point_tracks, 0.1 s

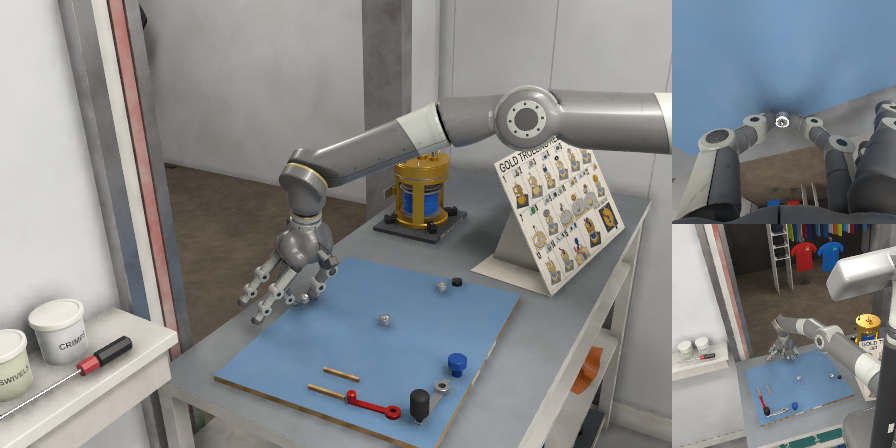R -67 145 1346, -5 84 54, -85 25 -47, 16, tips 0 -23 175, 30 119 162, 0 16 177, -30 120 161. Base. Camera 1522, -4 -91 -41
0: (303.9, 245.5, 1.281)
1: (310.0, 290.7, 1.354)
2: (294.8, 295.9, 1.337)
3: (0.000, -0.023, 0.175)
4: (0.030, 0.119, 0.162)
5: (0.000, 0.016, 0.177)
6: (-0.030, 0.120, 0.161)
base: (0.000, 0.000, 0.000)

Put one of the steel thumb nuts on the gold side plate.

0: (303.7, 245.7, 1.280)
1: (306.6, 292.1, 1.350)
2: (297.7, 295.1, 1.340)
3: (0.000, -0.011, 0.170)
4: (0.030, 0.111, 0.168)
5: (0.000, -0.001, 0.170)
6: (-0.030, 0.112, 0.167)
